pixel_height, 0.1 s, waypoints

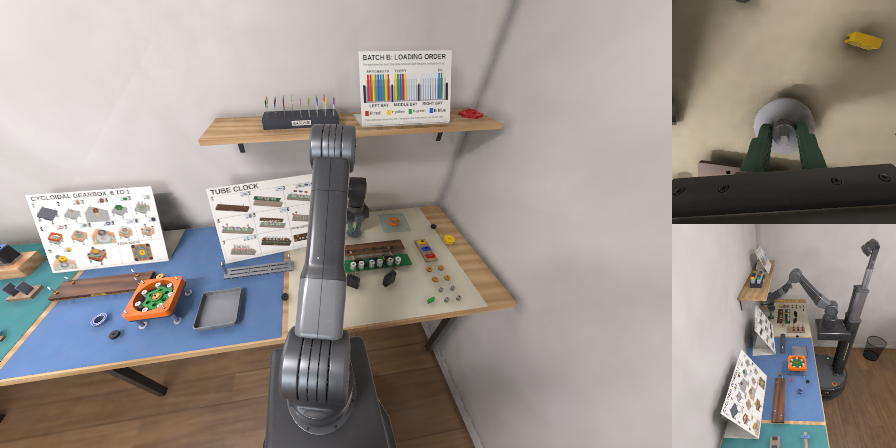R 81 687 734, 0 100 0, 92 0 39, 26. Base. Head -9 41. Camera 723, 0 66 75, 100 0 0

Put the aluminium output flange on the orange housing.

R353229037500501500474 B500500500 E501500
